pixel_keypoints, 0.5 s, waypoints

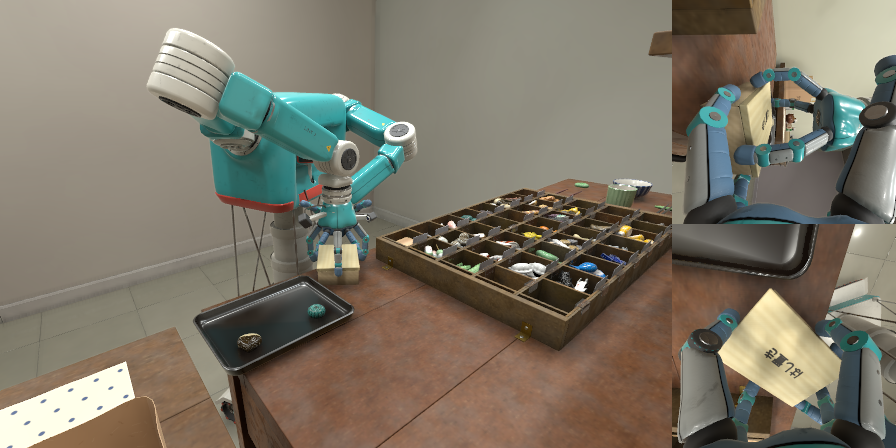R 5 70 764, 2 93 36, 0 -36 93, 118, tips 0 -66 123, 51 0 123, 0 65 124, -50 0 123. L 3 26 794, 1 39 -92, 69 -67 -28, 126, tips 0 98 105, 66 0 124, 0 -66 124, -102 0 102. Camera 373, -3 -94 -35

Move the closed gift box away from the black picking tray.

R500478507501581502501534510t500495500i519500500m500505499r479500501 L500487500t500500500i496500501m500504501r500500500
